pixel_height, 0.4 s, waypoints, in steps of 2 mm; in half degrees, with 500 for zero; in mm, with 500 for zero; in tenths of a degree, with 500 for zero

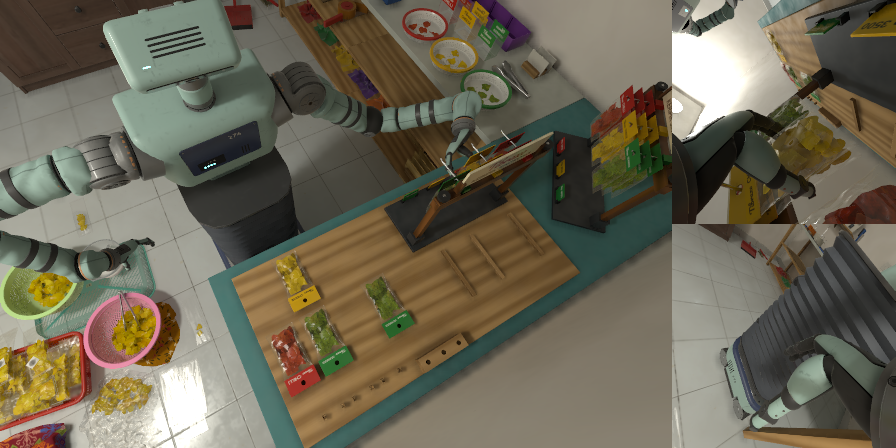R -595 1053 344, 0 100 -1, 49 1 87, 81, tips 13 -10 103, 18 89 104, 3 90 105. L 399 771 508, 47 20 -86, 88 2 48, 77, tips 13 4 104, 18 -86 105, 3 -85 105. Base. Camera 1749, 4 91 41, 100 -4 0

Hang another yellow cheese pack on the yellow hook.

R138255348500500500500 L467172489500501498485t500492502i500506501m499502500 B500500500
